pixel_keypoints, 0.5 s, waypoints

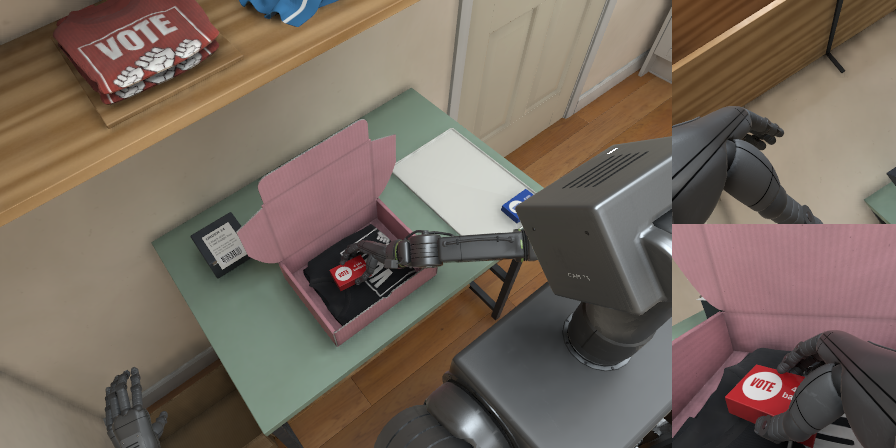R 38 111 1171, -56 69 45, -51 -72 47, 49, tips 13 9 105, 18 68 106, 3 73 106, -11 71 102, -22 72 92. L -315 287 823, -20 -33 92, 39 84 38, 81, tips 13 11 103, 18 -89 104, 3 -90 105, -11 -90 102, -24 -88 86. Base. Camera 1875, -11 -56 -82

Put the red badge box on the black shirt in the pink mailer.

R545517500525591495504547505t500489500i499516500m500510500r500511500l500512496 L299834500t500500500i500500500 B500500500
